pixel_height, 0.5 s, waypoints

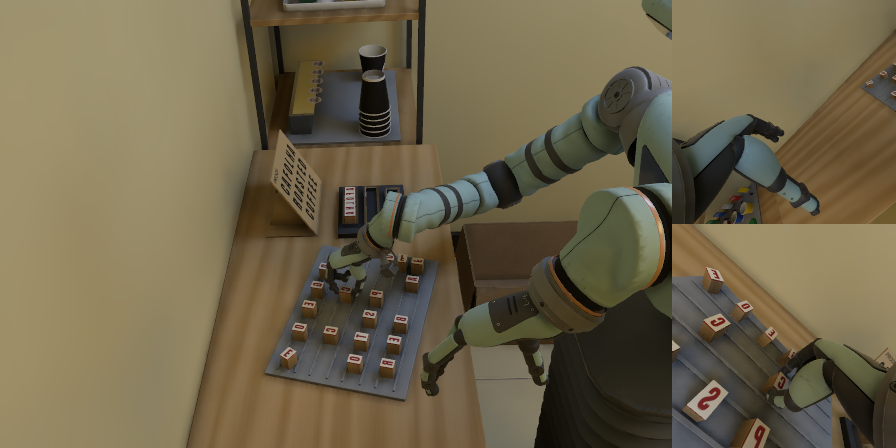R -31 870 906, 0 100 -1, -96 0 28, 11, tips 13 24 104, 13 57 105, 5 36 62. L 110 512 410, 0 100 0, 100 0 -3, 81, tips 13 10 103, 18 -89 104, 3 -89 105. Base. Camera 903, -4 62 79, 100 6 0

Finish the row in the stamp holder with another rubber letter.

R345279060500500500489t503529488i505472488m500500497 B500500500
